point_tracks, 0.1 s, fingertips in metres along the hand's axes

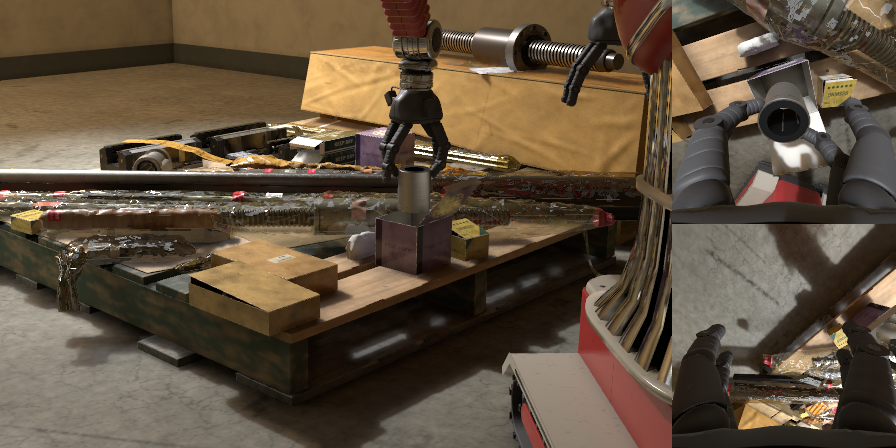R 471 -216 1677, 0 96 27, -100 0 -1, 126, tips 18 -74 147, 18 74 147, -18 74 147, -18 -74 147. L 144 -98 1799, 0 96 27, 87 -13 48, 86, tips 21 74 146, 18 -28 145, -18 -72 146, -18 28 145. Camera 575, 0 -96 -27
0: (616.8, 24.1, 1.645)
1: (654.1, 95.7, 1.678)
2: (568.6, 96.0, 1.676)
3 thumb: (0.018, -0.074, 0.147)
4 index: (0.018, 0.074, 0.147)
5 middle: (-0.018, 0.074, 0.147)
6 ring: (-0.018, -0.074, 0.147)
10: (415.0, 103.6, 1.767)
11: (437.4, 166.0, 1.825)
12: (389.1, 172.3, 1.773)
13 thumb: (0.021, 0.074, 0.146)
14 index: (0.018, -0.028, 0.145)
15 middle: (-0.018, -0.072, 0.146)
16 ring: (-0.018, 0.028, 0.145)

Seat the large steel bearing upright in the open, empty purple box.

0: (616.8, 24.9, 1.644)
1: (654.1, 96.4, 1.678)
2: (568.6, 96.7, 1.676)
10: (415.3, 103.5, 1.766)
11: (434.3, 166.3, 1.821)
12: (392.8, 171.7, 1.777)
13 thumb: (0.021, 0.075, 0.146)
14 index: (0.019, 0.032, 0.098)
16 ring: (-0.017, -0.032, 0.099)
